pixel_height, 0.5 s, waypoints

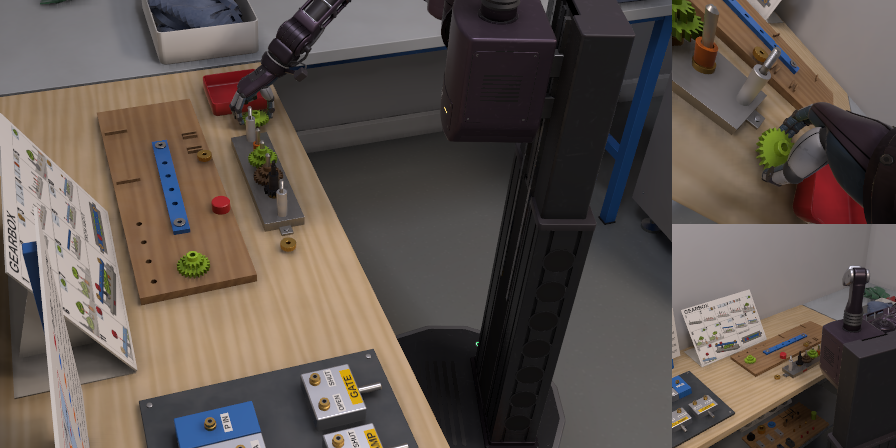R -152 1105 1663, 0 100 0, -95 0 -30, 51, tips 13 6 105, 20 70 105, 6 68 105, -9 35 47, -18 35 43. Base. Camera 1131, 2 65 76, 100 -3 0

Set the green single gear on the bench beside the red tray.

R254121010500500500485t500505500i500498500m500498500r500500500l500500500 B500500500
